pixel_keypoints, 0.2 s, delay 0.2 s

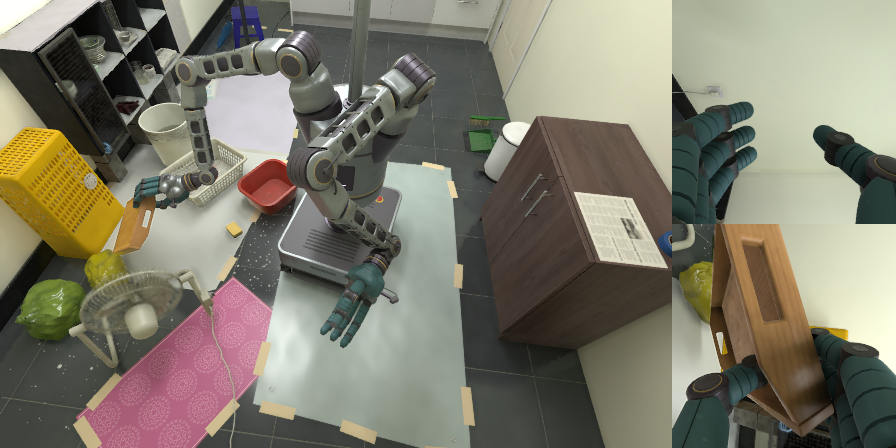R -917 -110 1630, -94 33 9, -27 -53 -81, 7, tips 0 -19 232, 37 15 236, 0 16 235, -37 16 235. L 3 312 1045, -52 68 -52, 4 -59 -80, 84, tips 0 57 232, 37 -55 235, 0 -55 235, -37 -55 235. Camera 1772, 3 -59 -81

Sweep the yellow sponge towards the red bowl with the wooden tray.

R310457482289471479287468486t500521492i500486494m500488495r500487494 L519605500501641496499661503t500500500i500499500m500500500r500500500
